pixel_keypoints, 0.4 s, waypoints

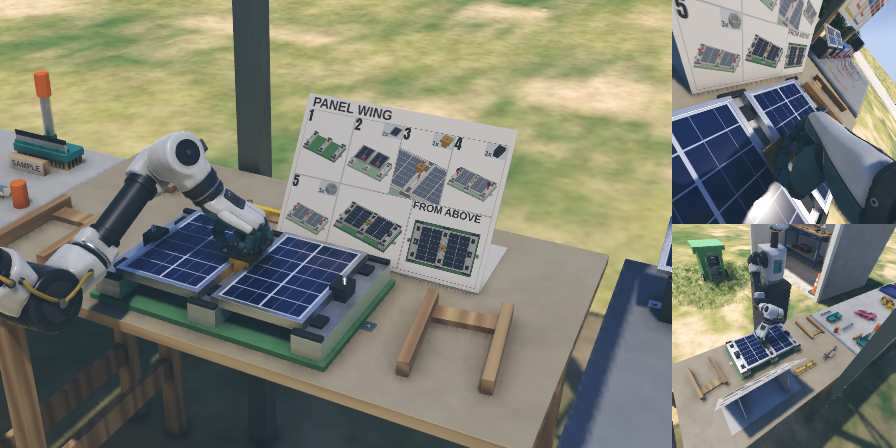R -160 59 1466, -3 88 47, 100 4 0, 2, tips 18 35 105, 18 58 108, 6 45 63, -10 41 57, -22 41 51. Base. Camera 811, 2 -88 -47

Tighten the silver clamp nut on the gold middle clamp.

R406454500400545501415548498t500495501i499505499m500499500r500499500l501499501 B500500500
